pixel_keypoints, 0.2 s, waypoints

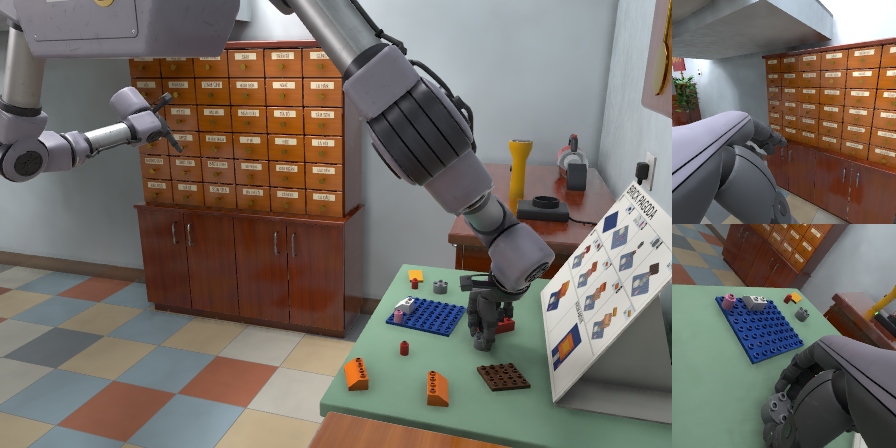R 263 202 979, 1 95 30, -4 -30 95, 34, tips 15 23 124, 23 71 125, 5 72 125, -11 40 66, -27 38 59. L -455 -233 1506, 39 56 73, 53 51 -67, 96, tips 15 12 123, 26 -105 124, 5 -106 125, -16 -106 122, -40 -102 103. Base. Camera 496, -1 -96 -29

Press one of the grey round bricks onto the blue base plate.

R649575500648677503641657496t500503500i500495500m500496500r500501500l500500500 L308327500 B500500500
